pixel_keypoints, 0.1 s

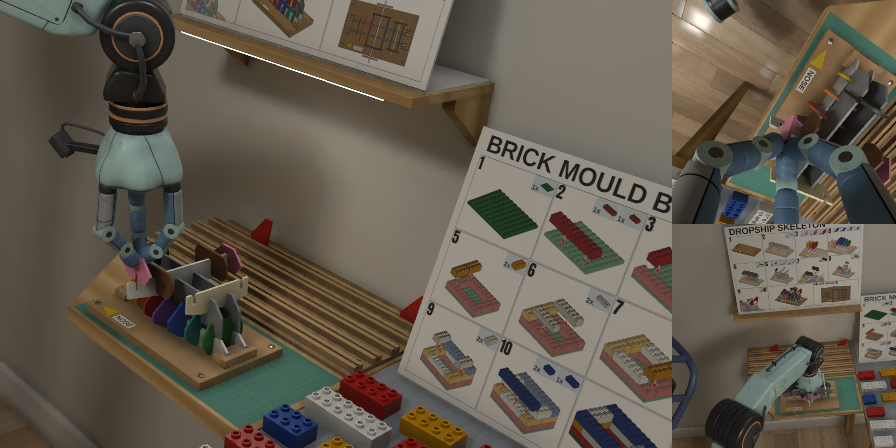R -219 33 1002, -9 91 41, 69 -24 68, 0, tips 0 -8 145, 3 4 144, -3 4 143. Base. Camera 1322, 10 -92 -39

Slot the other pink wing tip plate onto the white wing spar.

R302399501280561487325540514t500530477i469480466m529480469 B500500500
